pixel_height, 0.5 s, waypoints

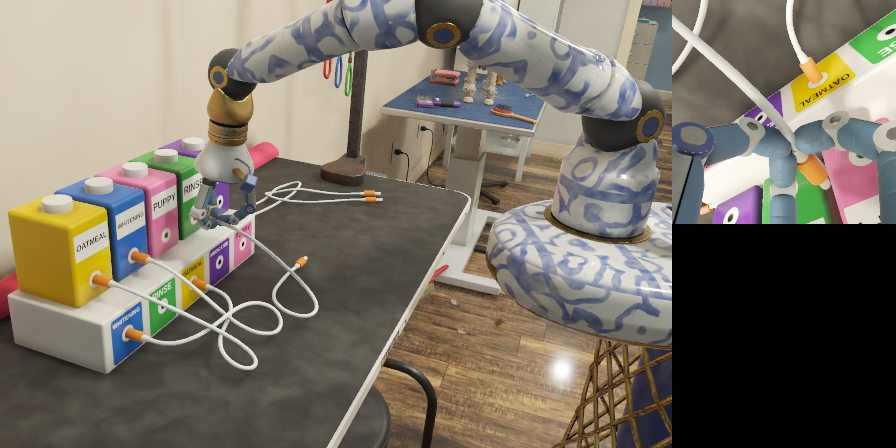R -163 440 968, -10 99 5, -99 -10 -3, 2, tips 0 -3 131, 11 9 132, -8 4 131. Base. Camera 582, 3 40 92, 100 -7 0

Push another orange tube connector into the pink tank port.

R203246110499490501509t500516487i479485480m519489481 B500500500
